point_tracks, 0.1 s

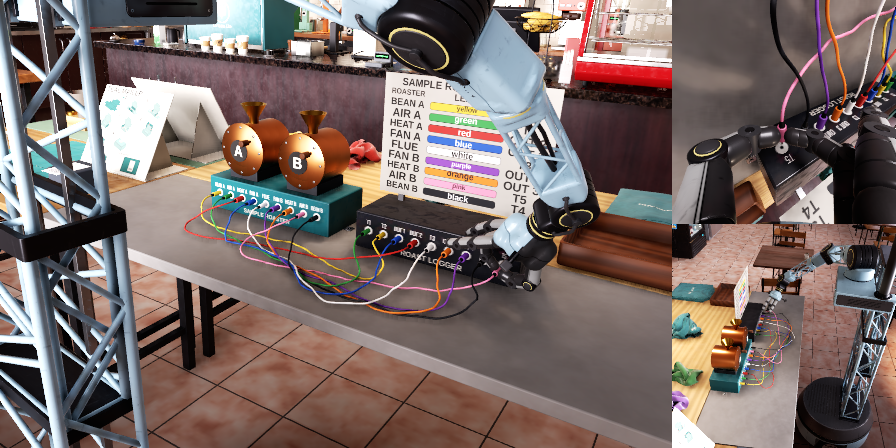R 338 97 1245, -23 51 83, -68 -69 23, 3, tips 0 -16 159, 30 106 171, 0 10 161, -30 95 176. Base. Camera 586, 3 -93 -36
0: (524.1, 241.7, 1.145)
1: (499.8, 273.3, 1.242)
2: (491.5, 265.4, 1.247)
3: (0.000, -0.016, 0.159)
4: (0.030, 0.106, 0.171)
5: (0.000, 0.010, 0.161)
6: (-0.030, 0.095, 0.176)
base: (0.000, 0.000, 0.000)

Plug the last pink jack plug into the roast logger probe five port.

0: (525.5, 239.6, 1.153)
1: (500.2, 271.3, 1.249)
2: (493.2, 264.5, 1.253)
3: (0.000, 0.000, 0.149)
4: (0.030, 0.108, 0.171)
5: (0.000, -0.014, 0.144)
6: (-0.030, 0.094, 0.176)
base: (0.000, 0.000, -0.001)
